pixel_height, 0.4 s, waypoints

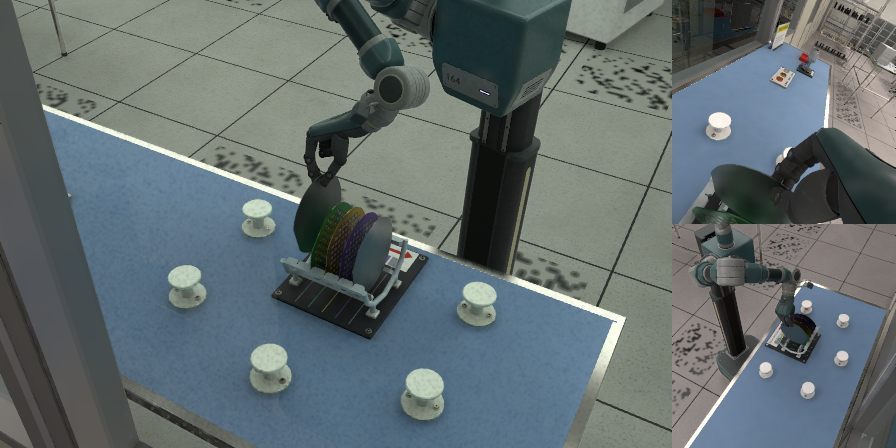R -24 761 1045, -17 97 -20, -86 -5 51, 0, tips 15 40 123, 23 52 125, 6 51 125, -10 43 56, -21 39 53. Base. Camera 981, 0 64 77, 100 0 0

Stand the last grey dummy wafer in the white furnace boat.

R322188200502495504500t501514494i499493497m499494497r500500500l501500500 B500500500
